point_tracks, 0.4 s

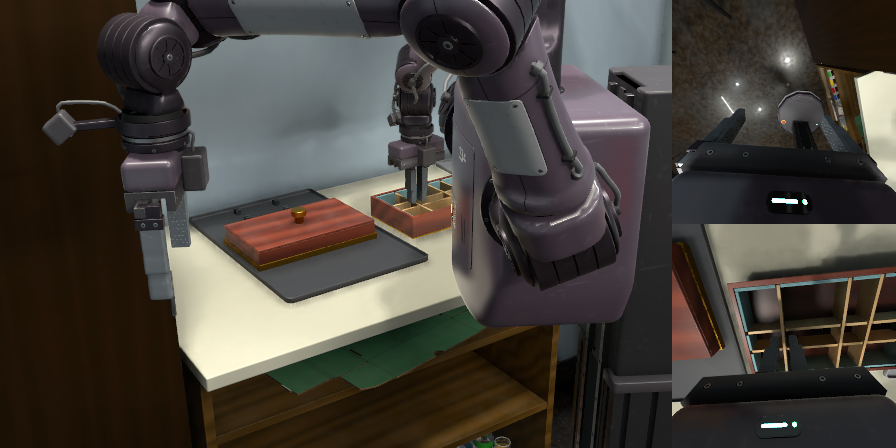R 167 -59 1733, 4 92 39, 85 -23 47, 14. L -166 36 841, 4 92 38, -2 -38 92, 110. Base. Camera 682, -4 -92 -39
0: (415.4, 139.1, 1.687)
1: (408.9, 196.4, 1.725)
2: (422.0, 192.9, 1.741)
10: (155.6, 144.3, 0.795)
11: (179.9, 232.9, 0.901)
12: (158.6, 287.8, 0.781)
base: (0.000, 0.000, 0.000)

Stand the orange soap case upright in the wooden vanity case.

0: (414.8, 136.3, 1.684)
1: (408.3, 193.7, 1.722)
2: (421.5, 190.3, 1.738)
10: (155.4, 144.9, 0.794)
11: (179.7, 233.4, 0.901)
12: (158.4, 288.6, 0.781)
